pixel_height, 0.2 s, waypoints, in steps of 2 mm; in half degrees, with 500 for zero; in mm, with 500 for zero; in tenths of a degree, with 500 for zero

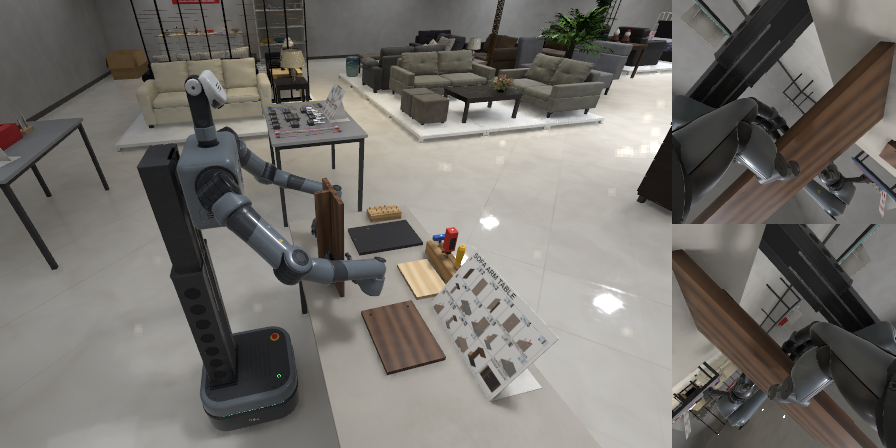R 1 880 1074, -8 -4 100, -98 18 -7, 45, tips 17 16 124, 26 78 124, 6 78 124, -15 78 121. L -52 884 1244, 36 -2 -93, 92 -16 35, 45, tips 17 -16 123, 26 -78 124, 6 -78 125, -15 -78 121. Base. Camera 1799, -1 56 83, 100 1 0

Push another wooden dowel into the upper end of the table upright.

R340258460t500500500i500500500m500500500r500500500 L325231458500500500501t500500500i500500500m500500500r500500500 B500500500
